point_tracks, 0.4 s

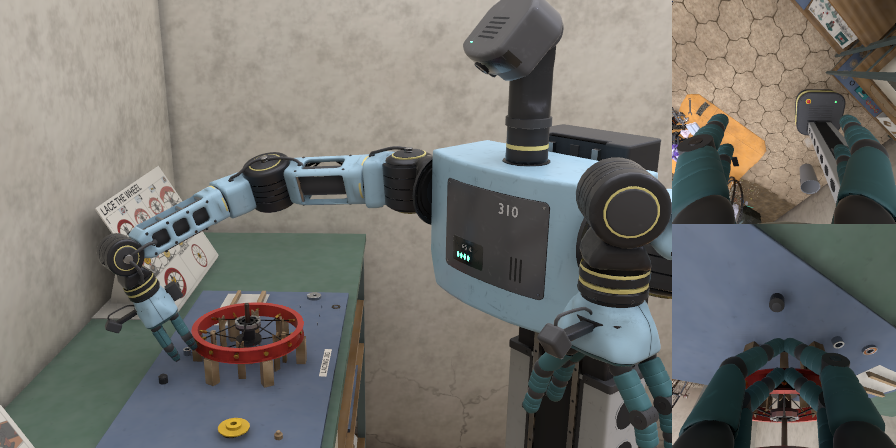R -288 232 1332, 39 81 43, -42 -26 87, 0, tips 19 -6 131, 19 6 132, -19 7 131, -19 -6 131. L 252 191 679, 2 95 30, -57 -23 79, 112, tips 19 66 131, 19 -66 131, -19 -66 131, -19 66 131. Base. Camera 683, -2 -95 -30
0: (148.8, 297.6, 1.280)
1: (182.5, 348.8, 1.323)
2: (180.0, 344.5, 1.340)
3: (0.019, -0.006, 0.131)
4: (0.019, 0.006, 0.132)
5: (-0.019, 0.007, 0.131)
6: (-0.019, -0.006, 0.131)
10: (609.6, 307.5, 0.643)
11: (542.8, 393.8, 0.731)
12: (662.6, 456.6, 0.627)
13: (0.019, 0.066, 0.131)
14: (0.019, -0.066, 0.131)
15: (-0.019, -0.066, 0.131)
16: (-0.019, 0.066, 0.131)
base: (0.000, 0.000, 0.000)

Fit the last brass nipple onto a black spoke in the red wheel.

0: (144.0, 298.8, 1.277)
1: (177.9, 350.1, 1.321)
2: (175.5, 345.7, 1.338)
3: (0.019, -0.009, 0.131)
4: (0.019, 0.008, 0.130)
5: (-0.019, 0.008, 0.130)
6: (-0.019, -0.008, 0.130)
10: (610.1, 307.4, 0.643)
11: (543.1, 393.7, 0.731)
12: (663.0, 456.5, 0.627)
